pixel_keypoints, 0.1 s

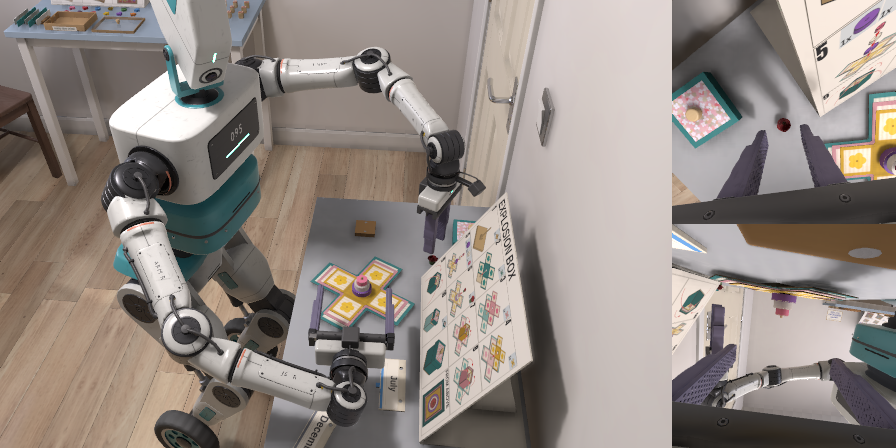R 38 143 1288, 8 -65 76, -100 -4 6, 128. L 227 39 1454, 1 76 65, -54 55 -64, 45. Base. Camera 1046, -1 -76 -65

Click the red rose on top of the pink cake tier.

R514672500553606500482600500 L602466502 B500500500
